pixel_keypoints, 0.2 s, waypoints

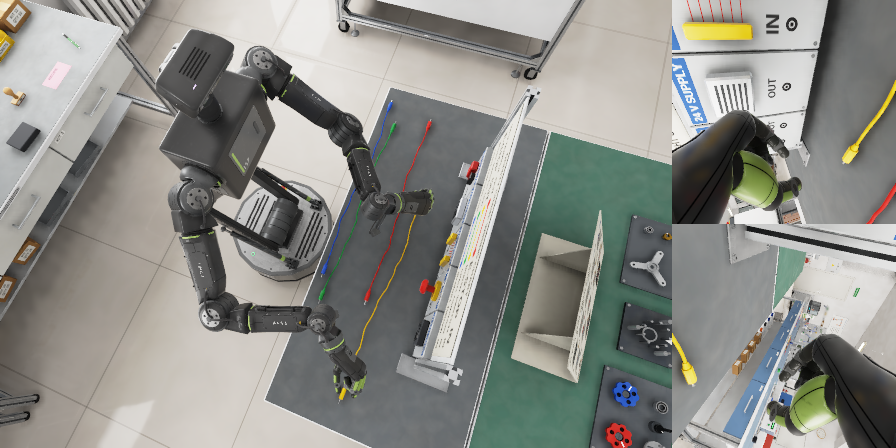R 29 456 1066, -19 96 22, 96 23 -14, 15, tips 15 26 124, 15 68 125, 6 43 74, -10 40 66, -21 39 60. L 276 -89 1252, 38 -46 80, -90 -38 21, 15, tips 15 -26 124, 15 -67 125, 6 -44 74, -10 -40 66, -22 -39 60. Base. Camera 1290, -7 -30 -95

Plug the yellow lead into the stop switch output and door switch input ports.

R518707497502750519510757518t500501500i501500500m500500500r500500500l499500500 L576481500580454499589459501t500499500i500500500m500500500r500500500l500500500 B500500500
